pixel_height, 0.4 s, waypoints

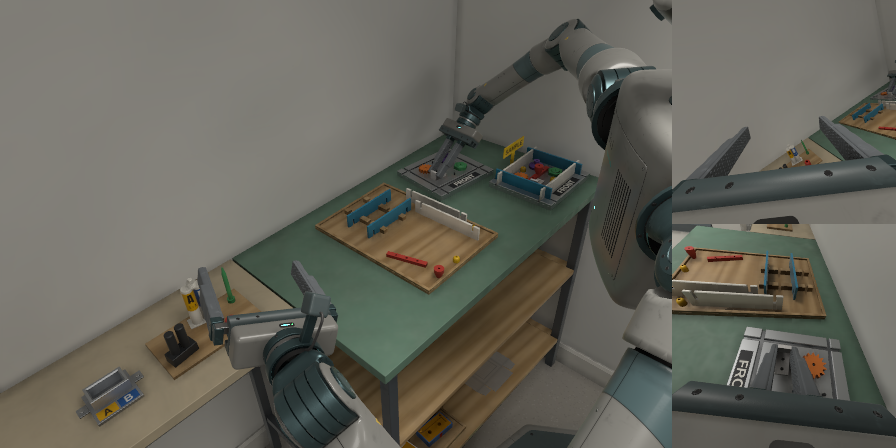R 241 858 1420, -58 71 -41, -57 0 82, 23. L -167 488 561, -40 7 91, 88 30 36, 128. Base. Camera 901, -5 59 81, 100 9 0

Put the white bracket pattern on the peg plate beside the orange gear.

R435171043500500500515 L251274413500500500500 B500500500
